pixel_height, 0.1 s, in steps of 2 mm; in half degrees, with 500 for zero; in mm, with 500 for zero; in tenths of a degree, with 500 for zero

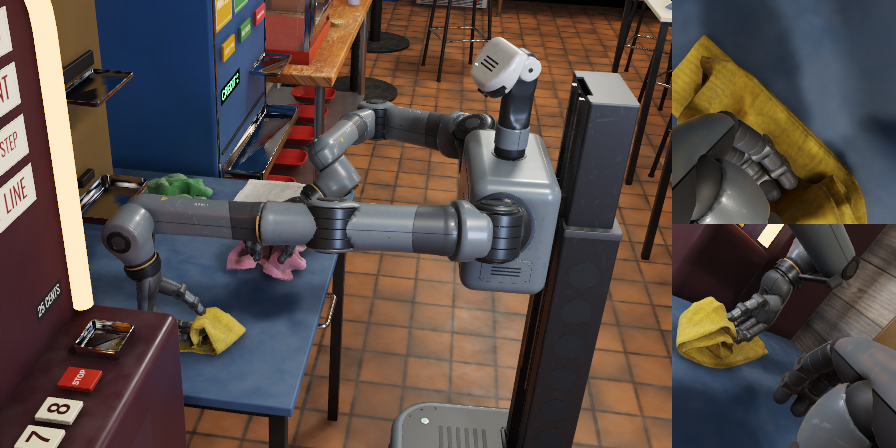R -108 871 1440, -36 91 -22, -78 -43 -46, 48, tips 17 14 123, 26 79 125, 6 79 124, -16 80 121. L -241 896 1243, 82 58 6, 57 -82 6, 30, tips 17 -24 123, 26 -70 125, 6 -70 124, -15 -70 121. Base. Camera 1705, 2 48 88, 100 -3 0

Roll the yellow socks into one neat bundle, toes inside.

R269254417500500500501t500500500i500500501m500500500r500500500 L190318404500500500499t500500500i500499500m500500500r500500500 B500500500
